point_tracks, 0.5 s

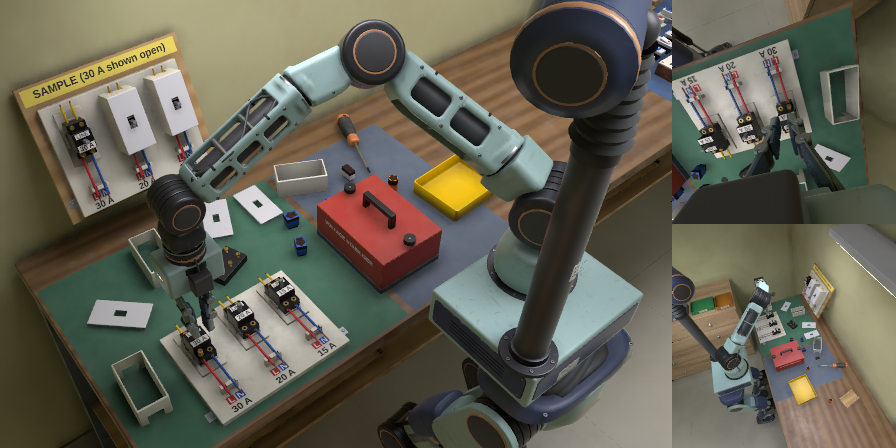R -231 168 1244, -1 70 71, -81 41 -42, 15. Base. Camera 1920, 1 -70 -71
0: (189.9, 276.0, 1.159)
1: (208.2, 317.1, 1.252)
2: (190.2, 326.6, 1.237)
base: (0.000, 0.000, 0.000)

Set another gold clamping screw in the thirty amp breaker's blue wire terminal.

0: (202.3, 213.8, 1.235)
1: (220.1, 258.4, 1.325)
2: (201.5, 263.8, 1.316)
